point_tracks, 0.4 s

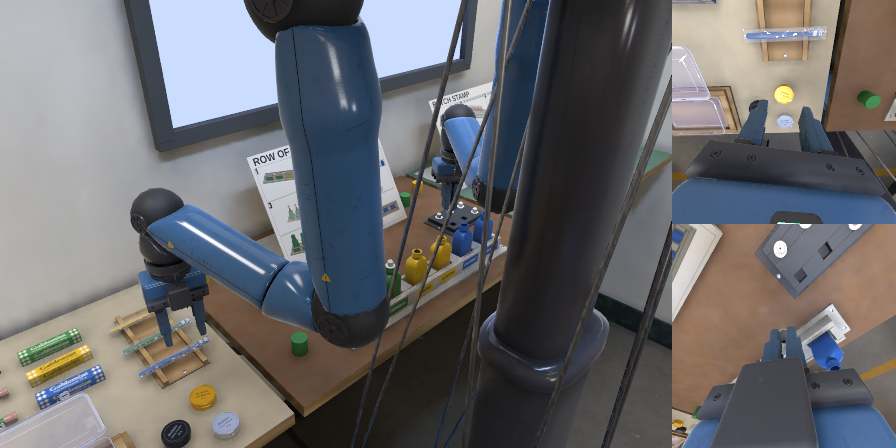R 293 -53 1291, 2 86 50, 99 -8 11, 11. L -254 179 838, 2 87 49, 88 -25 40, 45. Base. Camera 710, -2 -87 -49
0: (453.1, 159.4, 1.230)
1: (442.6, 203.1, 1.289)
2: (454.2, 202.1, 1.292)
10: (170.2, 270.8, 0.779)
11: (202.3, 323.3, 0.851)
12: (163.5, 336.2, 0.825)
base: (0.000, 0.000, 0.000)

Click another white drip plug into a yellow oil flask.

0: (436.1, 162.2, 1.128)
1: (427.5, 209.4, 1.186)
2: (435.7, 208.8, 1.188)
10: (170.4, 270.5, 0.779)
11: (202.5, 323.0, 0.851)
12: (163.7, 335.9, 0.825)
